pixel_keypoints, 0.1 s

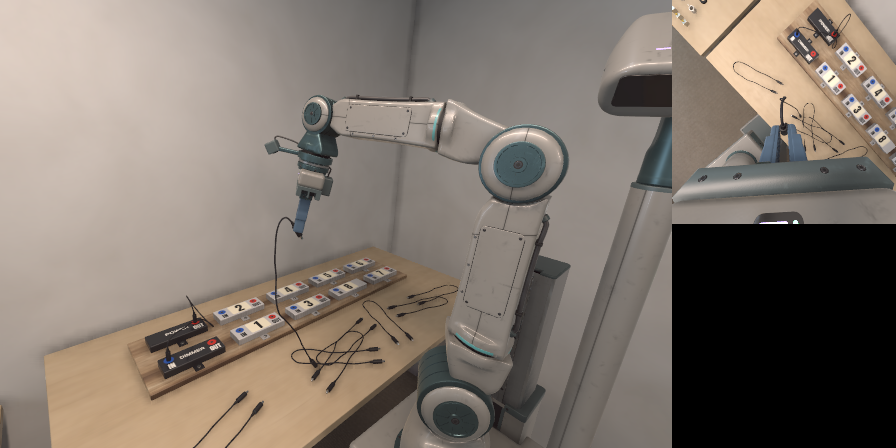R -78 2 673, -26 93 27, -10 -31 95, 11. Base. Camera 646, 4 -95 -30

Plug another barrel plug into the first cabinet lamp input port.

R474451543458531545458526529 B500500500
